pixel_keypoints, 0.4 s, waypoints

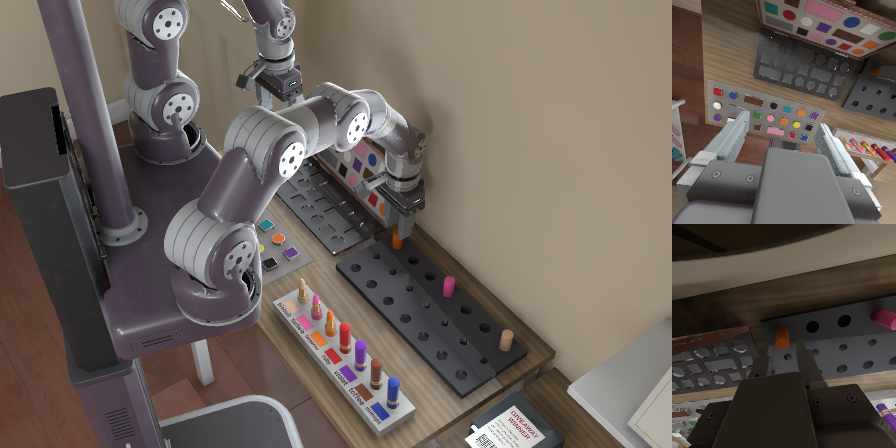R 128 4 1665, -1 71 70, 57 58 -58, 34. L -112 -217 1639, 1 70 71, 64 54 -55, 94. Base. Camera 1260, -1 -71 -71

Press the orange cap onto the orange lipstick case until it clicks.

R564437502554489502570512502 L441265500 B500500500
